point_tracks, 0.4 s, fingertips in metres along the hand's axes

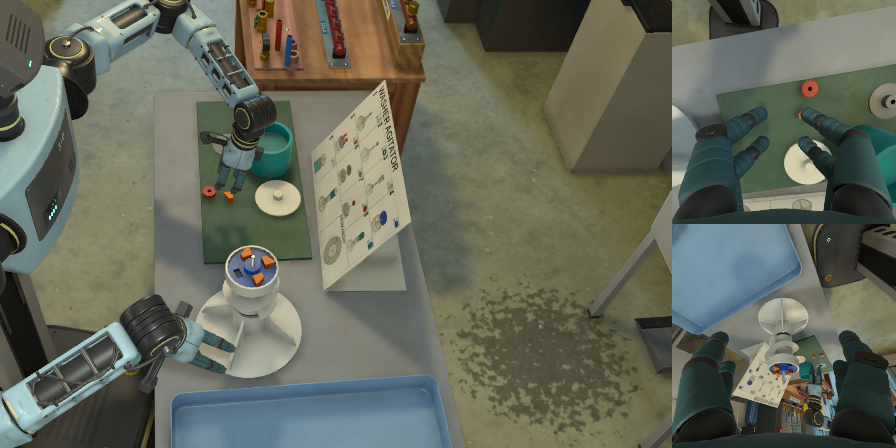R -243 196 1304, 5 25 97, -92 -36 14, 112, tips 19 -66 131, 19 66 131, -19 66 131, -19 -66 131. L -245 -102 1791, -36 56 74, 3 -79 61, 34, tips 18 25 131, 19 -25 131, -19 -24 131, -19 24 131. Base. Camera 1516, 12 -60 -79
0: (169.2, 333.5, 1.188)
1: (223.6, 357.2, 1.295)
2: (152.1, 326.5, 1.314)
3 thumb: (0.019, -0.066, 0.131)
4 index: (0.019, 0.066, 0.131)
5 middle: (-0.019, 0.066, 0.131)
6 ring: (-0.019, -0.066, 0.131)
10: (241.0, 144.1, 1.702)
11: (228.1, 169.1, 1.808)
12: (225.4, 187.0, 1.775)
13 thumb: (0.018, 0.025, 0.131)
14 index: (0.019, -0.025, 0.131)
15 middle: (-0.019, -0.024, 0.131)
16 ring: (-0.019, 0.024, 0.131)
base: (0.000, 0.000, 0.000)

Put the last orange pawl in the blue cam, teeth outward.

0: (169.3, 333.5, 1.188)
1: (223.7, 357.3, 1.295)
2: (152.2, 326.5, 1.314)
10: (242.2, 149.6, 1.782)
11: (222.8, 173.8, 1.879)
12: (224.4, 191.3, 1.848)
13 thumb: (0.019, 0.025, 0.131)
